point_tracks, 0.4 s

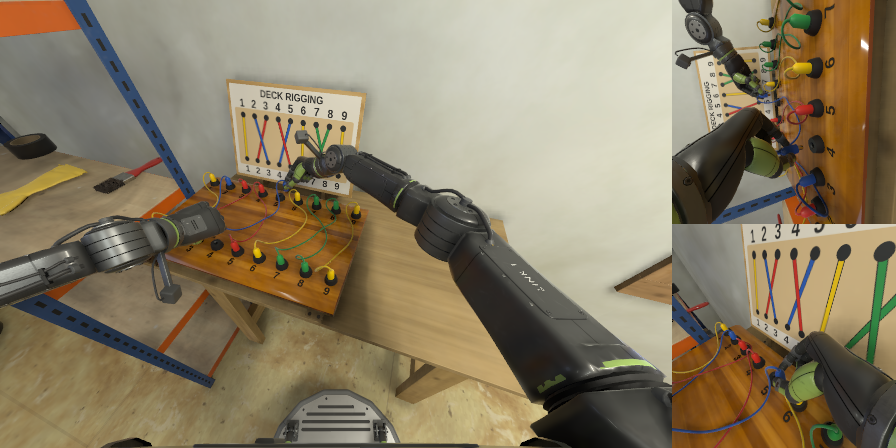R -150 -123 685, -70 58 42, -16 -70 70, 3, tips 16 34 124, 16 60 125, 7 45 63, -10 43 56, -22 42 51. L -312 14 555, -42 5 91, -82 41 -40, 3, tips 17 -34 124, 16 -59 125, 7 -45 62, -10 -43 56, -22 -42 51. Base. Head 0 46. Camera 521, 0 -69 -72
0: (311.6, 155.2, 0.634)
1: (285.9, 185.1, 0.676)
2: (285.8, 180.7, 0.693)
3: (0.016, 0.034, 0.124)
4: (0.016, 0.060, 0.125)
5: (0.007, 0.045, 0.063)
6: (-0.010, 0.043, 0.056)
7: (-0.022, 0.042, 0.051)
10: (203.5, 227.2, 0.446)
11: (203.9, 230.8, 0.550)
12: (213.8, 226.9, 0.559)
13: (0.017, -0.034, 0.124)
14: (0.016, -0.059, 0.125)
15: (0.007, -0.045, 0.062)
16: (-0.010, -0.043, 0.056)
17: (-0.022, -0.042, 0.051)
base: (0.000, 0.000, 0.000)
head: (0.000, 0.800)

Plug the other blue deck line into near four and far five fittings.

0: (302.6, 157.3, 0.648)
1: (278.3, 186.4, 0.692)
2: (278.4, 182.7, 0.706)
3: (0.016, 0.043, 0.121)
4: (0.017, 0.051, 0.122)
6: (-0.011, 0.043, 0.056)
10: (206.4, 233.7, 0.452)
11: (206.1, 235.6, 0.555)
12: (214.5, 232.3, 0.564)
13: (0.018, -0.045, 0.121)
14: (0.017, -0.048, 0.122)
16: (-0.011, -0.043, 0.056)
